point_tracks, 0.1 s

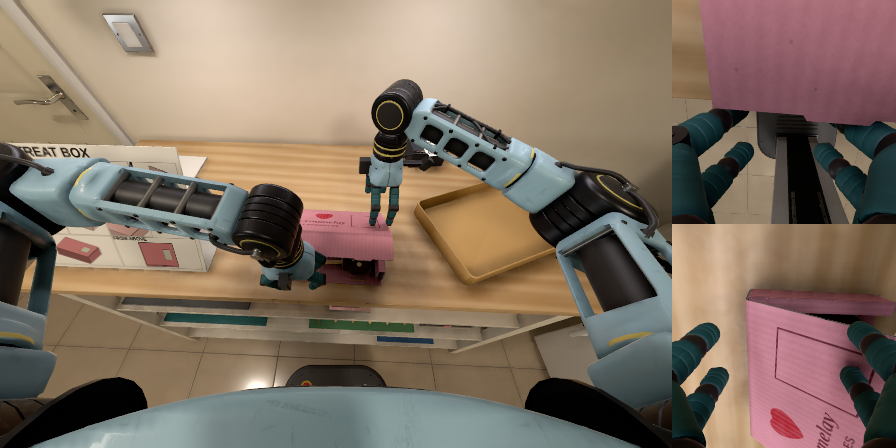R 99 -48 551, 0 64 77, 1 77 -64, 87, tips 19 -52 131, 19 51 131, -19 51 131, -19 -51 131. L -77 103 465, 0 47 88, 100 -1 1, 47, tips 19 31 131, 19 -32 132, -19 -31 131, -19 31 131. Base. Head 0 54. Camera 557, 0 -58 -81
0: (385.9, 159.0, 0.458)
1: (374.7, 187.1, 0.585)
2: (380.3, 219.6, 0.517)
3: (0.019, -0.052, 0.131)
4: (0.019, 0.051, 0.131)
5: (-0.019, 0.051, 0.131)
6: (-0.019, -0.051, 0.131)
10: (284.9, 253.0, 0.359)
11: (313.0, 274.8, 0.465)
12: (279.3, 275.1, 0.464)
13: (0.019, 0.031, 0.131)
14: (0.019, -0.032, 0.132)
15: (-0.019, -0.031, 0.131)
16: (-0.019, 0.031, 0.131)
base: (0.000, 0.000, 0.000)
head: (0.001, 0.950)

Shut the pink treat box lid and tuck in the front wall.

0: (374.0, 156.6, 0.462)
1: (366.1, 186.3, 0.588)
2: (369.0, 217.7, 0.517)
3: (0.019, -0.051, 0.131)
4: (0.019, 0.052, 0.131)
10: (288.3, 267.1, 0.347)
11: (316.5, 287.0, 0.452)
12: (282.2, 285.9, 0.453)
15: (-0.019, -0.032, 0.132)
